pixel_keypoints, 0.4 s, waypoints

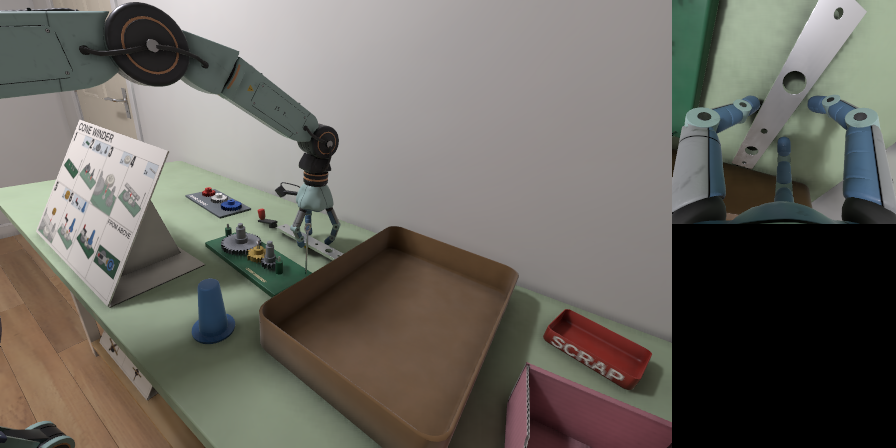R -61 35 796, -8 90 43, 67 -27 69, 62, tips 0 -40 147, 34 19 147, -34 20 147. Base. Camera 403, 8 -90 -43

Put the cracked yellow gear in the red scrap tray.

R479441489463515485489501493t500500500i501500500m500500500 B500500500
